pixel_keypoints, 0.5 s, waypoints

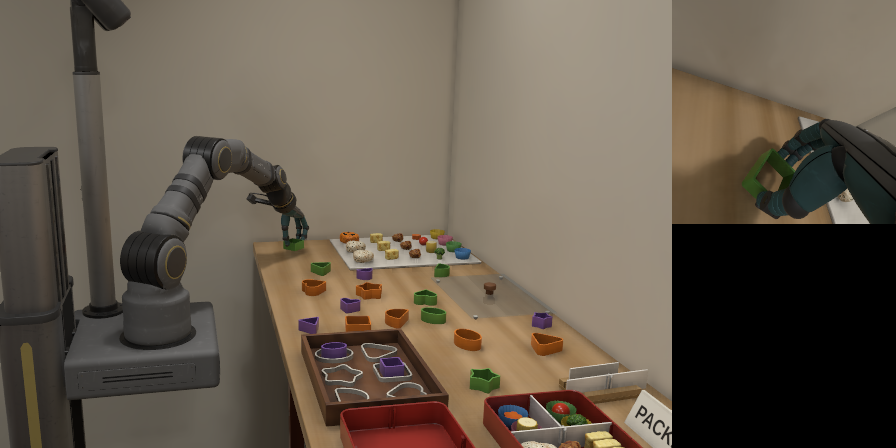R -117 44 1937, -1 97 24, 57 -19 80, 39, tips 13 14 104, 17 65 105, 3 65 105. Base. Camera 547, 1 -97 -24

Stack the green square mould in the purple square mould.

R464438450457507456470503447t500507499i500496499m500497499 B500500500
